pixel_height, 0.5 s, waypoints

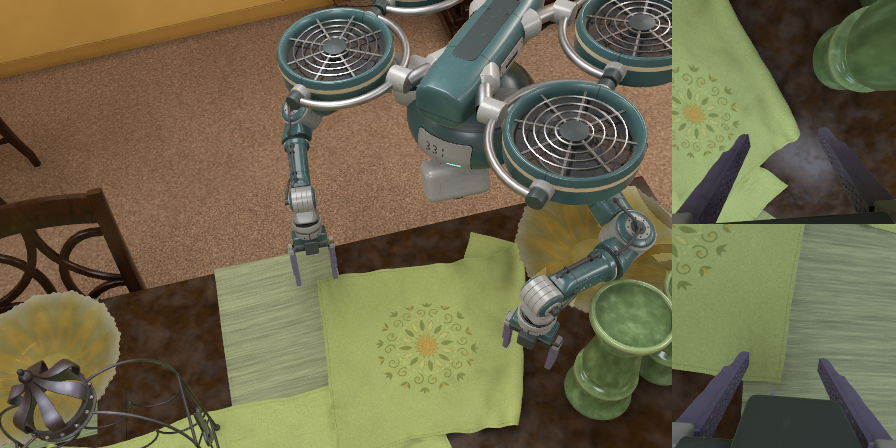R -224 1427 882, 1 94 -34, -98 -6 -18, 80. L 230 1301 594, 0 100 0, 83 0 -56, 80. Camera 1510, -10 80 59, 99 12 0

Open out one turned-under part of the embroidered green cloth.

R316271079508508494500 L527351209
